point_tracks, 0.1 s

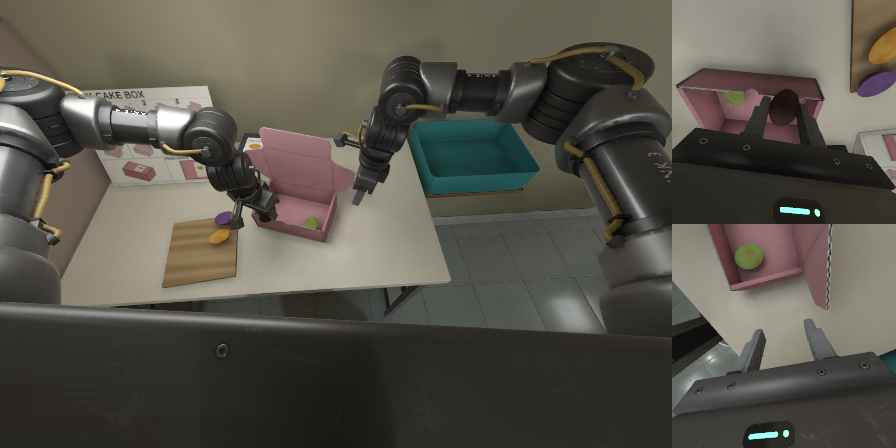R 61 -87 644, -17 46 87, 26 -84 48, 55. L -196 -31 678, 7 36 93, -92 -34 20, 37. Base. Head 3 60. Camera 687, 0 -50 -87
0: (371.2, 160.1, 0.539)
1: (354.9, 201.7, 0.626)
2: (360.7, 180.3, 0.662)
10: (248.6, 191.8, 0.566)
11: (257.0, 208.7, 0.684)
12: (274.5, 215.5, 0.673)
base: (0.000, 0.000, 0.000)
head: (0.050, 1.049)

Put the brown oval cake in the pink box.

0: (371.1, 160.1, 0.539)
1: (354.8, 201.7, 0.626)
2: (360.6, 180.3, 0.662)
10: (269.5, 181.9, 0.575)
11: (273.8, 200.6, 0.692)
12: (291.5, 206.3, 0.682)
